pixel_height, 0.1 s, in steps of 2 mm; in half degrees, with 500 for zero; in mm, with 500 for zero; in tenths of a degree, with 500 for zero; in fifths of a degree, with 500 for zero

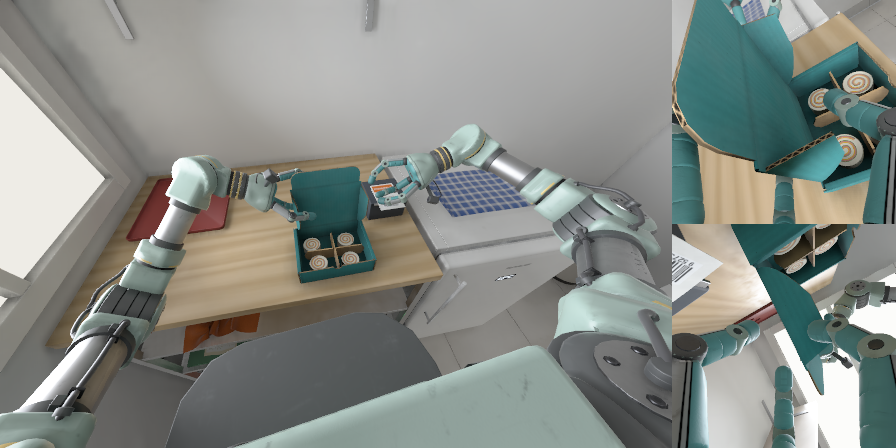R 113 384 458, -87 46 -17, -29 -77 -57, 49, tips 0 -33 147, 28 16 146, -28 16 146. L -69 384 415, 87 46 17, 19 0 -98, 76, tips 0 47 146, 40 -23 147, -40 -23 147. Base. Head -15 48. Camera 1399, 0 75 67, 100 0 0

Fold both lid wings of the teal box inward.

R378190507500500500500t500500500i500500500m500500500 L304202507500499500499t500500500i500500500m500500500 B500500500
